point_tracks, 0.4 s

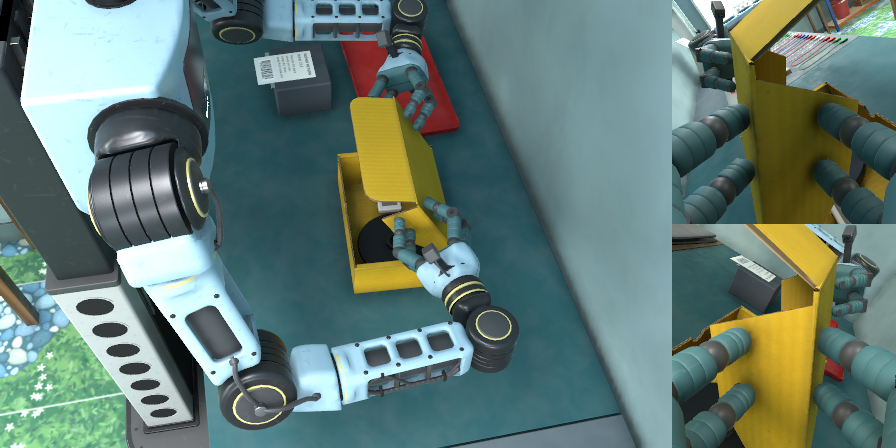R 127 -5 1024, -33 -70 64, 80 -57 -21, 35, tips 19 -25 131, 19 26 131, -19 26 131, -19 -26 131. L 105 -172 1138, -12 89 -44, -85 14 50, 35, tips 19 26 131, 19 -26 131, -19 -25 131, -19 26 131. Base. Camera 1022, -1 -56 -83
0: (454.9, 280.0, 0.948)
1: (404.7, 230.2, 1.030)
2: (434.9, 209.5, 1.018)
3: (0.019, -0.025, 0.131)
4: (0.019, 0.026, 0.131)
5: (-0.019, 0.026, 0.131)
6: (-0.019, -0.026, 0.131)
10: (403.0, 63.0, 1.191)
11: (383.0, 123.2, 1.152)
12: (413.0, 116.2, 1.124)
13: (0.019, 0.026, 0.131)
14: (0.019, -0.026, 0.131)
15: (-0.019, -0.025, 0.131)
16: (-0.019, 0.026, 0.131)
base: (0.000, 0.000, 0.000)

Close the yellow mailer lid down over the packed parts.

0: (440.1, 277.8, 0.952)
1: (391.9, 243.5, 1.050)
2: (411.7, 216.9, 1.035)
3: (0.019, -0.025, 0.130)
4: (0.019, 0.023, 0.130)
5: (-0.019, 0.025, 0.131)
6: (-0.019, -0.025, 0.131)
10: (393.7, 67.8, 1.188)
11: (371.8, 134.0, 1.177)
12: (394.0, 127.8, 1.136)
13: (0.018, 0.026, 0.131)
14: (0.019, -0.025, 0.130)
16: (-0.019, 0.025, 0.131)
